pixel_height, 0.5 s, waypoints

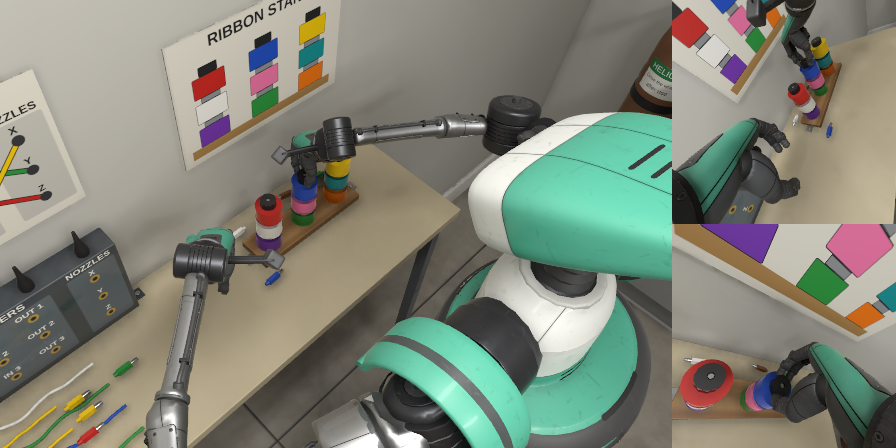R -3 919 819, -2 100 -1, -39 1 92, 25, tips 16 27 124, 23 67 125, 6 67 125, -10 43 56, -22 42 51. L -136 893 558, 0 100 1, 9 1 -100, 47, tips 15 -16 124, 24 -77 125, 6 -78 126, -10 -41 66, -21 -39 59. Base. Camera 1081, 5 80 60, 100 -7 0

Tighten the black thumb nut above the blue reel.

R304174162501521498504t500498500i500501500m500502500r500499500l501499501 L224272188500500500499t501500500i500500500m500501500r500500500l500500500 B500500500
